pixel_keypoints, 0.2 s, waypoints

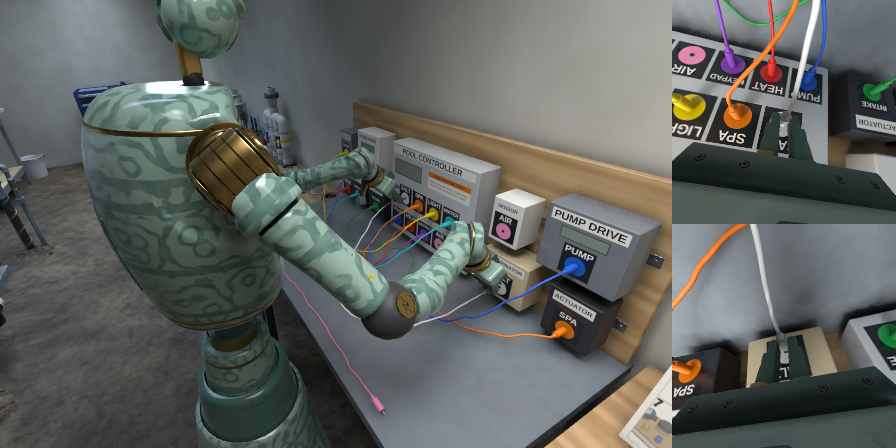R 386 158 880, 52 60 61, -46 -40 79, 12. L 200 -84 1139, 65 44 62, -47 -42 78, 12. Base. Camera 655, -6 -88 -48

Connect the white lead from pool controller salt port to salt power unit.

R642553504658594510652587499 L542431503561457499564461507 B500500500
